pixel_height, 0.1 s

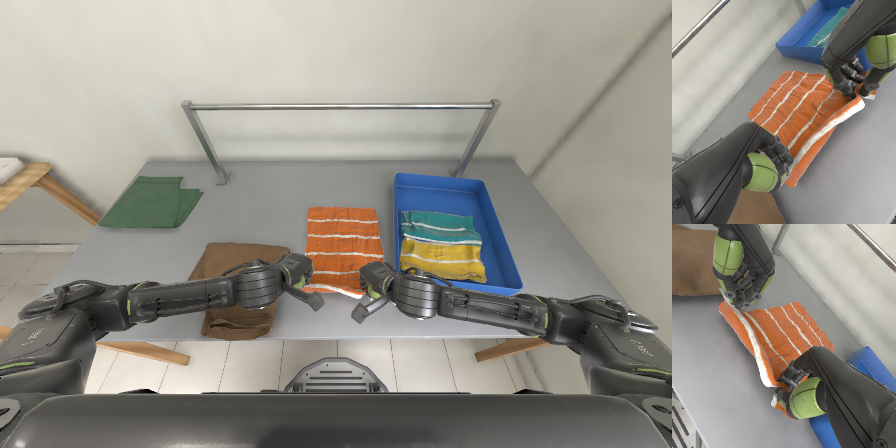R 87 590 231, 0 100 -3, -39 3 92, 0, tips 16 44 122, 20 57 125, 4 54 124, -13 51 122, -27 53 110. L -87 577 247, 0 100 -2, -34 -2 -94, 0, tips 15 -50 120, 22 -56 124, 5 -53 124, -13 -51 122, -28 -53 109. Base. Head 0 52. Camera 653, 0 79 61, 100 0 0

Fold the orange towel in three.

R369284075496501500500t502517492i500486494m500496498r500500500l500499500 L302277085496500500500t502490495i499510496m499502499r500500500l500500500 B500500500
